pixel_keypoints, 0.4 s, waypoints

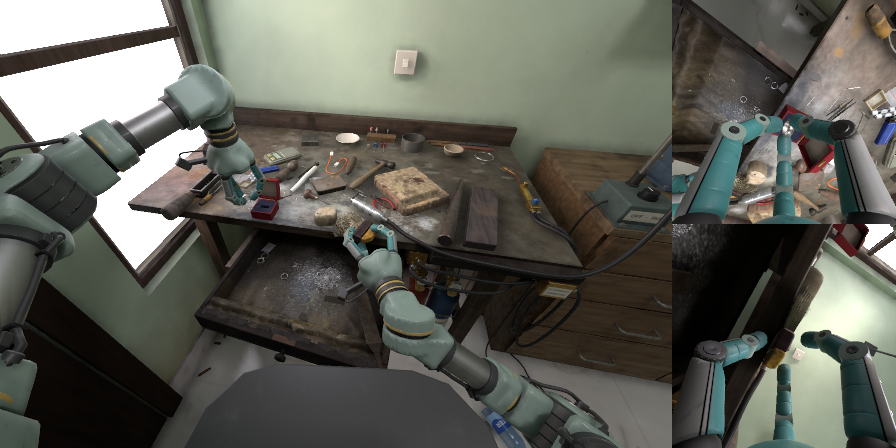R 63 29 626, -23 -59 77, 1 -80 -60, 44, tips 0 -30 146, 26 15 146, -26 15 146. L -218 -64 640, 2 68 73, -76 -47 45, 15, tips 0 16 145, 9 -5 144, -17 -9 147. Base. Head 3 41. Camera 453, 0 -75 -66

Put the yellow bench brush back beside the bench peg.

R550590458529543462531514466t500500500i500500500m500500500 L413394560422457537426462545t500496498i500500500m504506498 B500500500
